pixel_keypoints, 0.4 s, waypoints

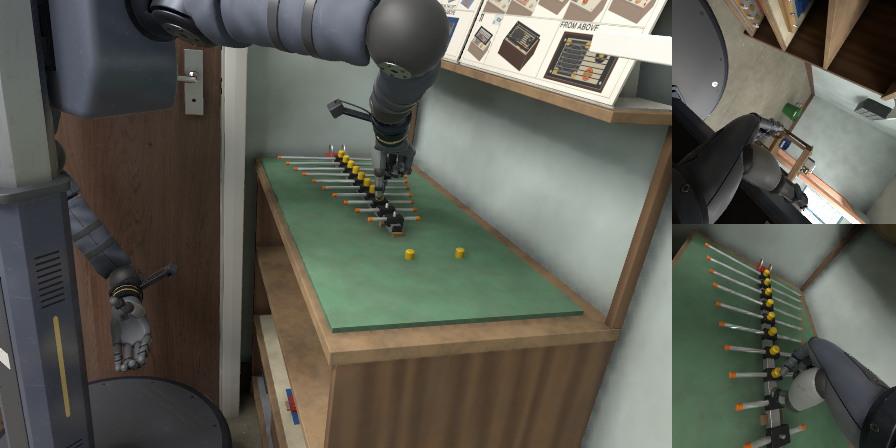R 92 -71 1099, -8 91 40, 27 -37 89, 10, tips 15 28 124, 16 62 124, 6 44 72, -9 40 66, -21 39 59. L -384 196 994, 11 -10 -99, -40 -92 5, 96, tips 15 12 123, 21 -106 124, 4 -106 125, -13 -107 122, -28 -104 102. Base. Camera 1217, 9 -92 -38

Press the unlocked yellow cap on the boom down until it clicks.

R550379508540468503543460508t500500500i500508503m500499502r500500500l500500500 L308649500281614501305701500 B500500500
